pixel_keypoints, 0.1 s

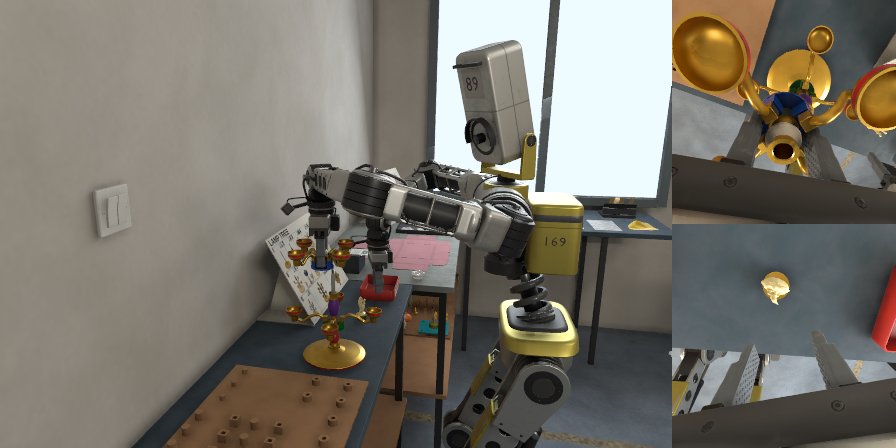R 128 192 1581, 1 97 24, -5 -24 97, 54. L -35 89 1277, 1 97 22, 11 -22 97, 39. Base. Camera 674, -1 -97 -24

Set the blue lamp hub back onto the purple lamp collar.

R540535500 L492477522494541519493550527 B500500500
